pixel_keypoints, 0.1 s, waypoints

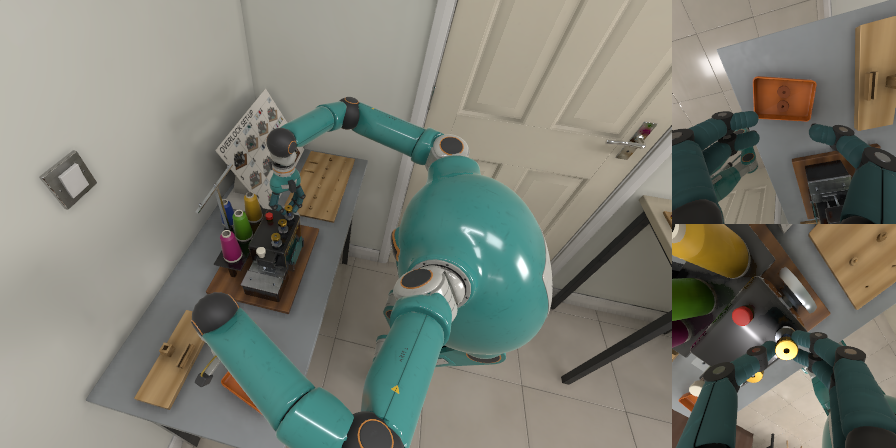R -144 -46 1011, -4 66 75, 80 -43 42, 15, tips 0 -15 145, 12 16 146, -12 16 147. L -205 303 720, -5 66 75, -87 -40 30, 50, tips 0 34 131, 12 -33 132, -12 -33 132. Base. Camera 918, 4 -66 -75

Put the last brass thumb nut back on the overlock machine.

R448430501447476508455476495t500516493i500488496m500486495 L394676502392698500416721503t500500500i500500500m500500499 B500500500
